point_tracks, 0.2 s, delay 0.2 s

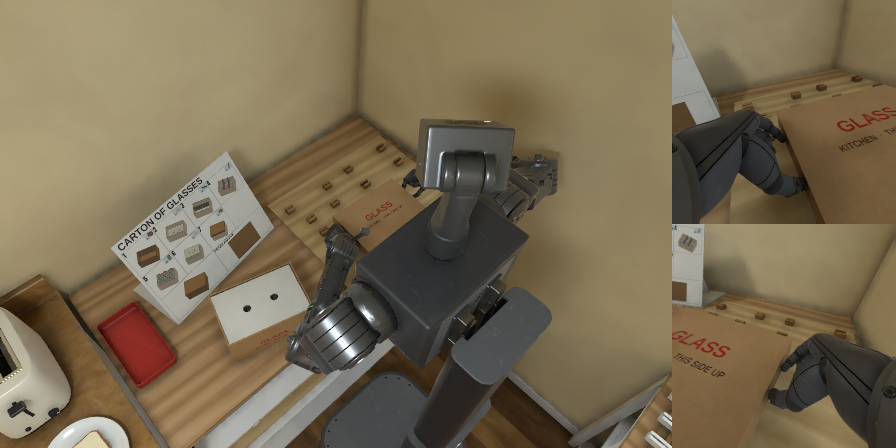R 238 -102 1615, -44 78 45, -64 -62 45, 15, tips 12 21 104, 12 62 105, 5 37 58, -9 34 52, -17 33 47. L 36 38 1512, 42 18 89, 65 62 -44, 35, tips 10 -6 104, 13 -71 106, 6 -37 62, -8 -34 56, -18 -33 50. Base. Camera 2173, 0 -59 -81
0: (427.5, 160.8, 1.561)
1: (412.2, 195.0, 1.607)
2: (404.4, 188.5, 1.623)
3: (0.012, 0.021, 0.104)
4: (0.012, 0.062, 0.105)
5: (0.005, 0.037, 0.058)
6: (-0.009, 0.034, 0.052)
7: (-0.017, 0.033, 0.047)
10: (329.7, 228.7, 1.406)
11: (352.8, 241.3, 1.500)
12: (340.9, 230.0, 1.524)
13: (0.010, -0.006, 0.104)
14: (0.013, -0.071, 0.106)
15: (0.006, -0.037, 0.062)
16: (-0.008, -0.034, 0.056)
17: (-0.018, -0.033, 0.050)
base: (0.000, 0.000, 0.000)

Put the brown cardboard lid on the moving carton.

0: (407.2, 153.5, 1.526)
1: (392.8, 189.6, 1.569)
2: (382.6, 180.7, 1.590)
3: (0.012, 0.011, 0.104)
4: (0.013, 0.067, 0.105)
6: (-0.009, 0.035, 0.050)
7: (-0.017, 0.034, 0.046)
10: (302.7, 218.3, 1.378)
11: (327.8, 231.4, 1.472)
12: (318.1, 221.4, 1.494)
13: (0.014, -0.015, 0.104)
14: (0.014, -0.064, 0.106)
16: (-0.008, -0.034, 0.055)
17: (-0.018, -0.033, 0.049)
